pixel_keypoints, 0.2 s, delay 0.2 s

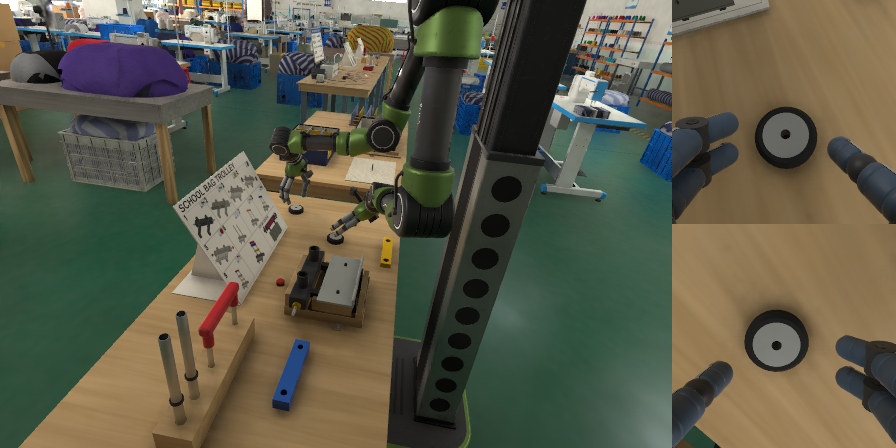R -152 -102 1435, -8 88 47, -65 31 -69, 69, tips 0 -44 146, 12 43 147, -12 43 146. L 22 9 1266, -66 48 58, 52 -27 81, 60, tips 0 39 145, 12 -39 147, -12 -38 147. Base. Camera 685, 7 -87 -49

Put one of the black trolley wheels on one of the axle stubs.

R460412500468452503449464497t500500500i500500500m500501500 L524489521506509522492520517t500505500i500496500m500496500
